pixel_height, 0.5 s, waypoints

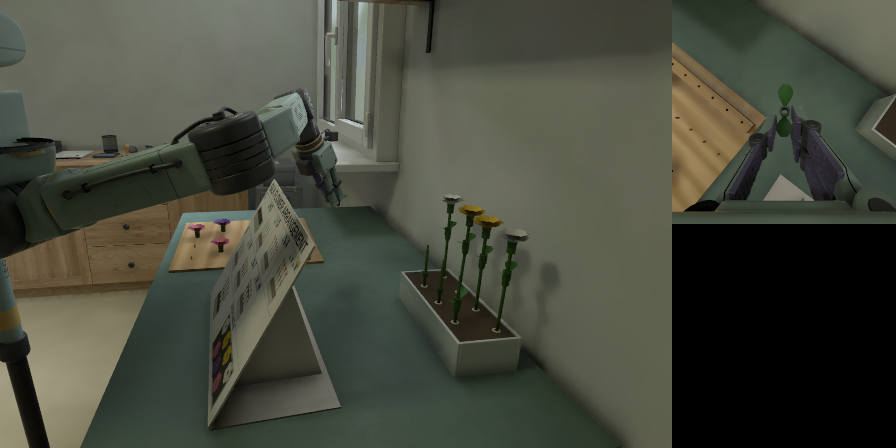R -6 261 1029, 32 86 39, 77 0 -64, 18. Base. Camera 465, 1 31 95, 100 -2 0

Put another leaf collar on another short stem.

R375216204500485500498 B500500500
